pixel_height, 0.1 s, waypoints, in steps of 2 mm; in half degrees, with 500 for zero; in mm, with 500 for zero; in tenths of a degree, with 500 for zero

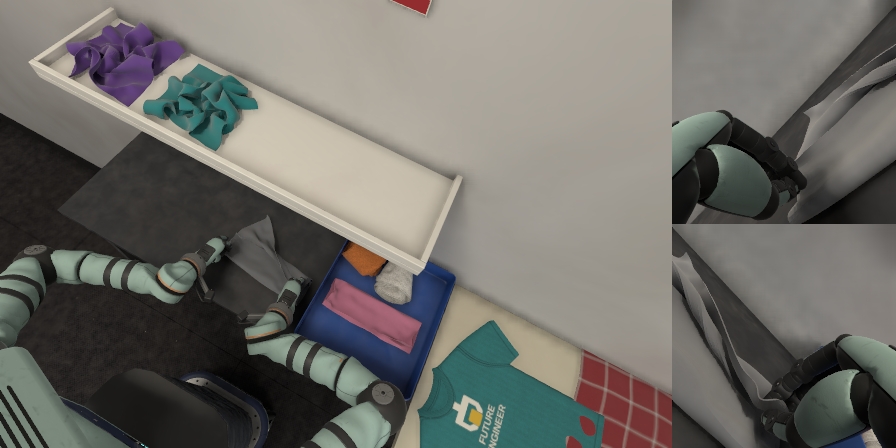R -1 949 281, 18 92 36, 42 -40 81, 0, tips 13 35 102, 18 46 105, 4 46 104. L -195 948 384, 19 91 36, -42 40 -81, 0, tips 12 -43 101, 18 -42 104, 4 -43 103. Base. Camera 1776, 10 89 45, 99 -12 0

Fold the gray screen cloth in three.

R294288414498500501500t501507497i499492497m500499499 L225249414500500500500t503490495i499508496m500504498 B500501500
